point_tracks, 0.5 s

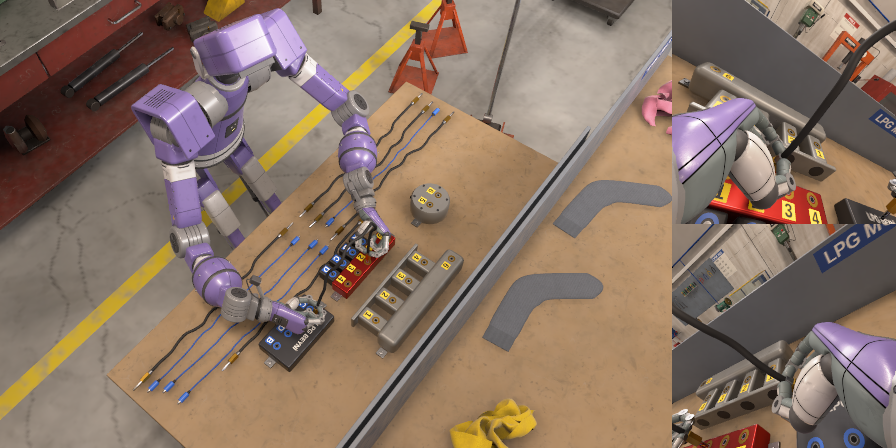R -39 213 1695, 75 -25 60, 59 67 -45, 0, tips 18 38 105, 19 55 107, 7 44 63, -10 42 56. L 85 90 1792, -37 92 -12, -92 -34 20, 0, tips 18 -37 106, 19 -56 107, 6 -45 62, -11 -43 56. Base. Camera 1639, -3 -55 -84
0: (283.3, 320.5, 1.623)
1: (318.0, 301.9, 1.700)
2: (322.4, 307.5, 1.691)
3: (0.018, 0.038, 0.105)
4: (0.019, 0.055, 0.107)
5: (0.007, 0.044, 0.063)
6: (-0.010, 0.042, 0.056)
10: (381.7, 215.7, 1.806)
11: (362.6, 254.4, 1.794)
12: (369.3, 257.0, 1.790)
13: (0.018, -0.037, 0.106)
14: (0.019, -0.056, 0.107)
15: (0.006, -0.045, 0.062)
16: (-0.011, -0.043, 0.056)
base: (0.000, 0.000, 0.000)

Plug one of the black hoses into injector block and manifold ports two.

0: (295.1, 316.7, 1.621)
1: (329.3, 298.3, 1.698)
2: (333.8, 303.9, 1.689)
3: (0.022, 0.063, 0.086)
4: (0.025, 0.030, 0.087)
10: (381.0, 220.1, 1.824)
11: (362.1, 258.5, 1.812)
12: (368.7, 261.1, 1.808)
13: (0.021, -0.058, 0.092)
14: (0.023, -0.036, 0.093)
16: (-0.011, -0.044, 0.056)
